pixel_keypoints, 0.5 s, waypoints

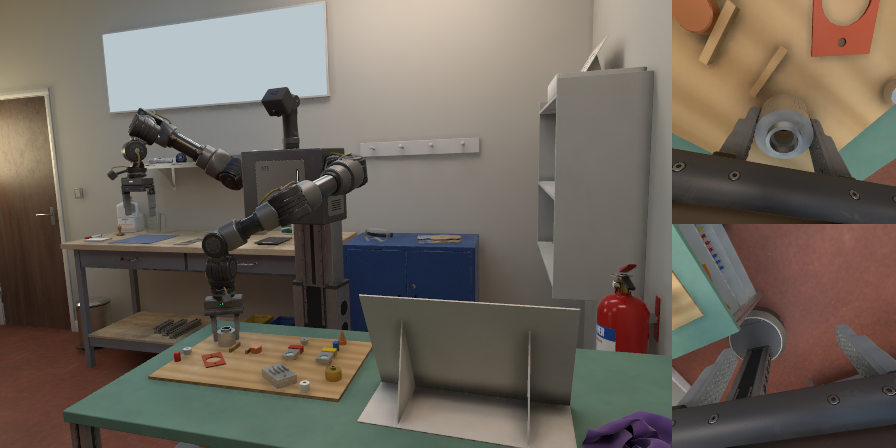R -672 -40 1710, 4 99 14, -88 -3 48, 110. L -328 336 1493, 4 99 14, -99 6 -10, 52. Base. Camera 557, -4 -99 -14

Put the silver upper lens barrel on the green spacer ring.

R301429499 L399587490390648487412644493 B500500501
